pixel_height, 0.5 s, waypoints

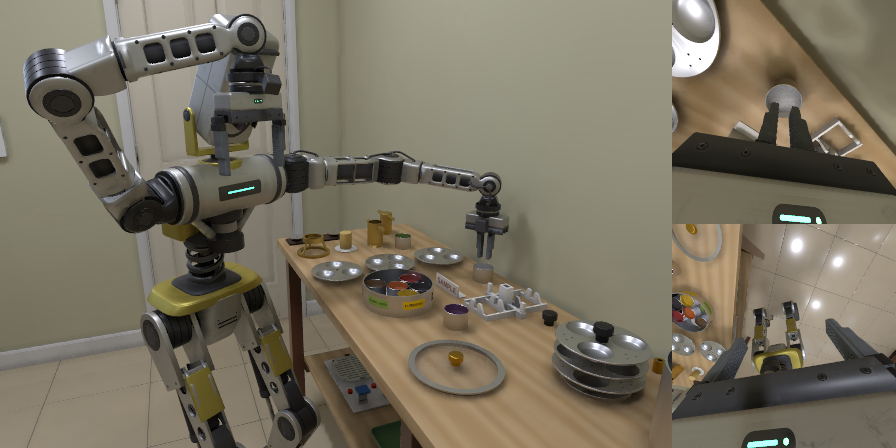R -147 125 810, 0 100 0, -65 0 -76, 110. L 429 474 1285, 0 100 0, 76 0 -65, 16. Base. Camera 557, 0 28 96, 100 2 0

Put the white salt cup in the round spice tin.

R252163433 L483257071501500499500 B500500500
